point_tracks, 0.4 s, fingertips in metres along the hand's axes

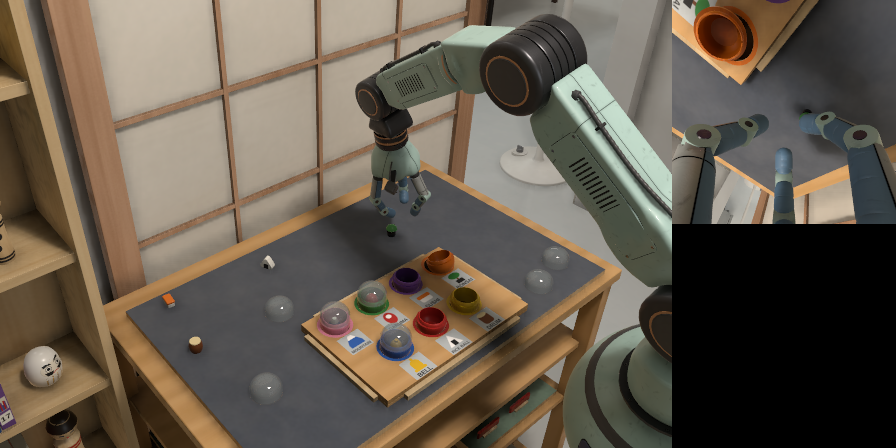R 129 -36 1348, 19 75 64, -78 -28 56, 34, tips 0 -25 147, 22 13 147, -22 13 147. Base. Camera 861, 0 -81 -58
0: (393.4, 154.1, 1.272)
1: (413.8, 208.3, 1.333)
2: (390.3, 200.8, 1.363)
3 thumb: (0.000, -0.025, 0.147)
4 index: (0.022, 0.013, 0.147)
5 middle: (-0.022, 0.013, 0.147)
base: (0.000, 0.000, 0.000)

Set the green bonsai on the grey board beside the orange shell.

0: (394.4, 151.8, 1.292)
1: (409.0, 205.8, 1.358)
2: (382.6, 200.9, 1.377)
